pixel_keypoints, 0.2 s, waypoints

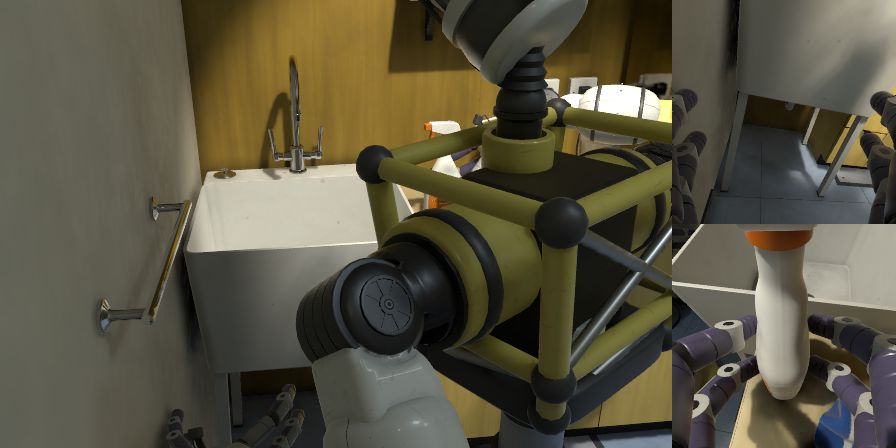R 288 -82 1709, -76 65 5, -26 -37 89, 54, tips 29 -40 235, 29 40 234, -29 40 235, -29 -41 235. L -197 385 1282, 5 -32 94, 96 -24 -13, 202, tips 29 117 235, 29 -117 234, -29 -117 234, -29 117 234. Camera 1474, -3 -92 -39

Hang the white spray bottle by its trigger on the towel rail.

R642408500611457505603447496t500500500i500494500m500494500r500500500
